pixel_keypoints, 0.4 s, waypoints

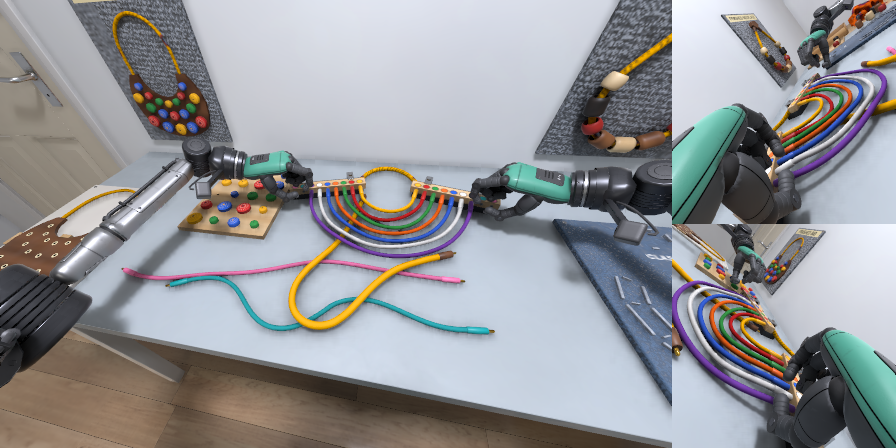R 291 -34 493, -40 39 83, -75 -66 -5, 6, tips 17 32 107, 18 63 108, 6 43 74, -10 40 66, -21 39 59. L -74 -70 555, 59 53 61, -80 49 35, 6, tips 17 -32 106, 18 -62 108, 6 -43 74, -10 -40 66, -22 -39 60. Base. Head 10 27. Camera 378, -5 -72 -69

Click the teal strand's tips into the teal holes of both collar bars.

R705423442645484455638473462t500500500i500499500m500500500r500500500l500500500 L411402440448463464458449472t500500500i500500500m500500500r500500500l501500500 E500500
